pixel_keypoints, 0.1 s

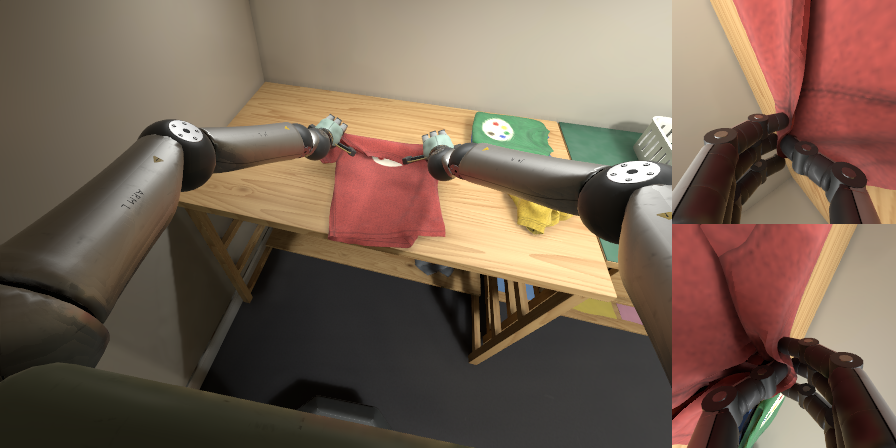R 298 -236 873, 20 -42 88, -33 -88 -35, 0, tips 0 -5 143, 23 4 145, 0 13 148, -23 1 144. L -7 -293 917, 19 -42 89, -51 73 46, 0, tips 0 6 143, 23 -5 145, 0 -11 147, -23 -4 145. Base. Head 10 52. Camera 600, 0 -61 -79

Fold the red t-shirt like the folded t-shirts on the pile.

R602394500598389502596375498t500496501i500507501m500498498r500509502 L488370500t500505500i500494501m500501499r500494501 B500500500
